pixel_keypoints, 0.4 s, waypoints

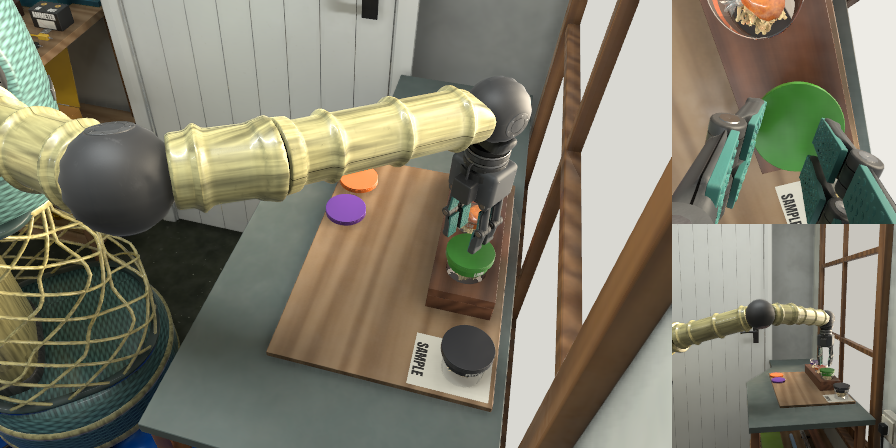R 214 9 947, 0 70 72, 67 53 -52, 38. Camera 1631, 1 -70 -71

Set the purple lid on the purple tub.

R565380597537437600583486576
